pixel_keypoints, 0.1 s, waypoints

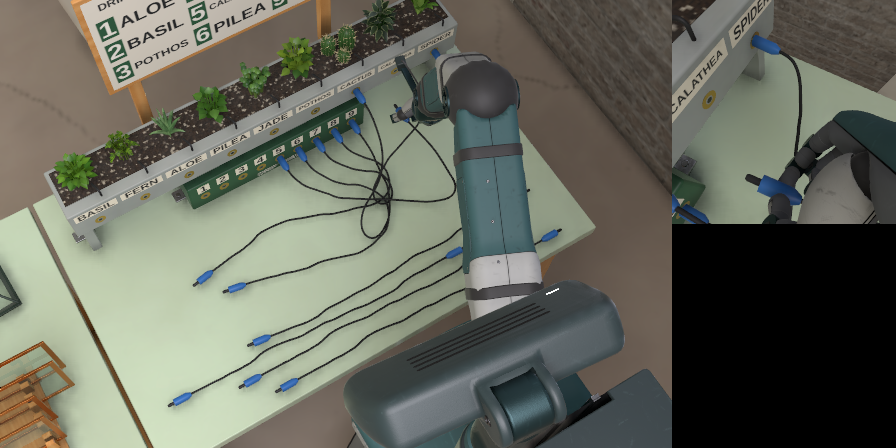R 127 -204 1806, -60 24 76, 74 -20 64, 1, tips 18 34 106, 19 56 107, 7 45 63. Base. Camera 1684, -1 -42 -91

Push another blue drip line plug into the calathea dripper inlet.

R611272521566303522571303519t502517490i503484490m500500500 B500500500
